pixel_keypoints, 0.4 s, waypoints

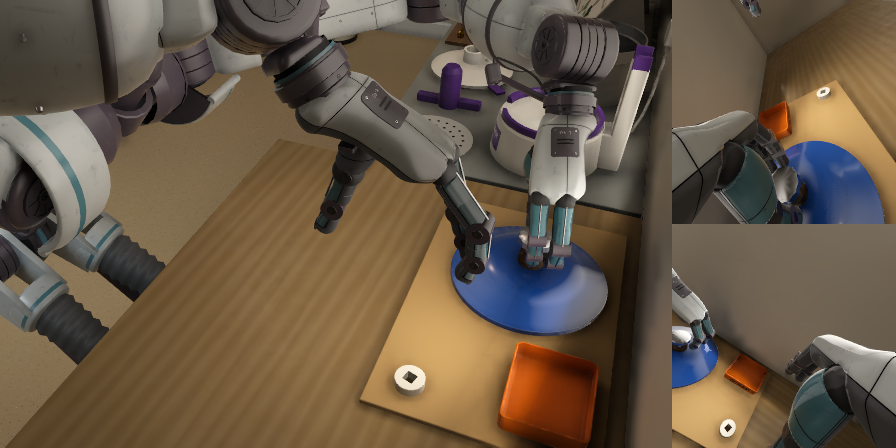R 57 11 626, 1 77 64, 93 23 -29, 119, tips 21 -14 152, 30 130 154, 6 130 155. L 276 17 899, 3 77 64, 13 -63 76, 56, tips 21 -20 153, 30 -96 155, 6 -96 155. Base. Camera 676, -1 -77 -64

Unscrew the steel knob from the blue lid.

R566355499492492500630544500t500500500 L717408502715498494683537510t500500500i500500500m500500500
